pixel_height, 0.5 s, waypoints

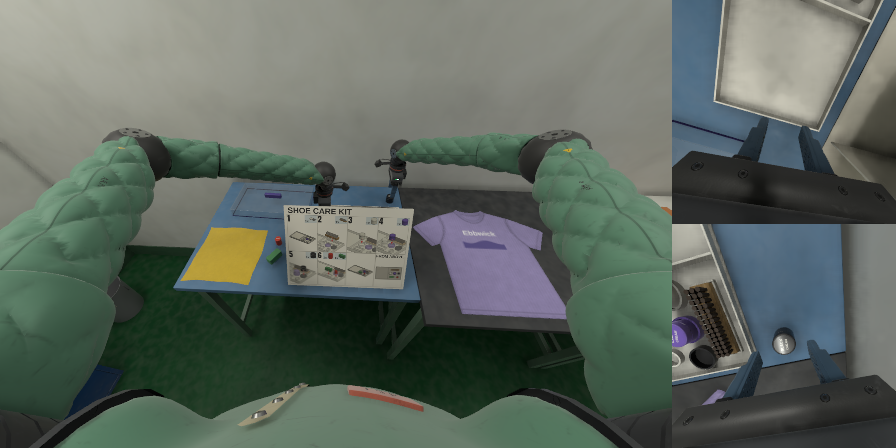R 266 700 828, 0 100 0, 5 0 100, 63. L -45 695 665, 0 100 0, 2 0 -100, 43. Base. Head 0 48. Camera 772, 0 75 66, 100 0 0

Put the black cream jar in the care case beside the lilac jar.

R391189072 L288218077499495500497
